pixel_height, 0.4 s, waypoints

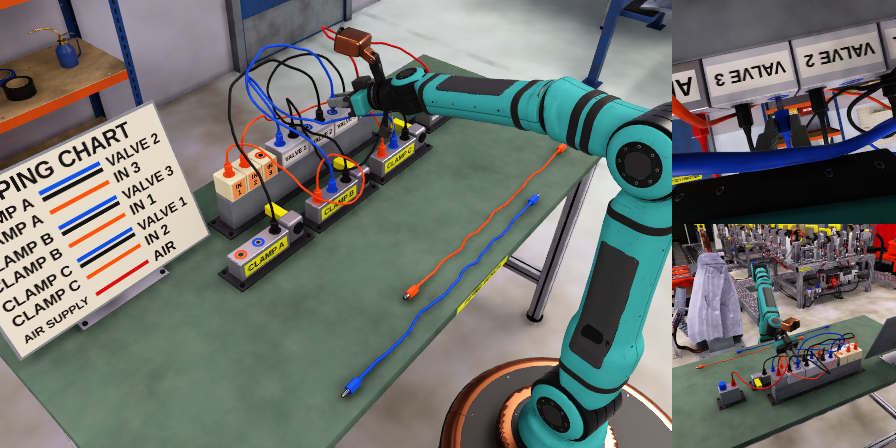R -2 736 1249, -74 40 53, -58 0 -81, 17. Base. Camera 908, 0 67 74, 100 0 0

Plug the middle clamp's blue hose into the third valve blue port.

R333098173499500499483 B500500500
